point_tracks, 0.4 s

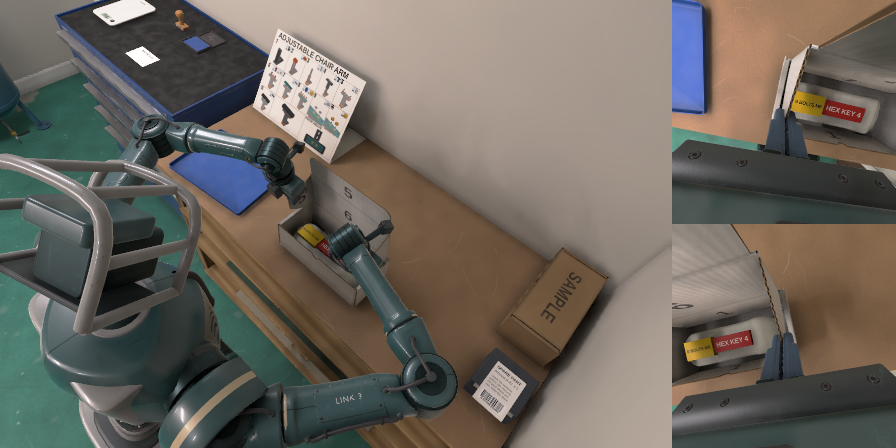R 76 95 1013, 26 29 92, 72 58 -38, 2. L -117 -67 1120, 12 43 90, 73 57 -37, 2. Base. Camera 1845, 5 -59 -80
0: (355.5, 250.8, 0.903)
1: (362.7, 259.0, 1.018)
2: (369.3, 264.5, 1.009)
10: (281.3, 174.4, 1.013)
11: (294.5, 200.4, 1.116)
12: (288.9, 195.9, 1.124)
base: (0.000, 0.000, 0.000)

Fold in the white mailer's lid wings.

0: (332.7, 276.9, 0.932)
1: (353.3, 270.3, 1.041)
2: (358.7, 275.9, 1.033)
10: (266.8, 203.2, 1.021)
11: (290.4, 214.0, 1.129)
12: (285.0, 210.4, 1.136)
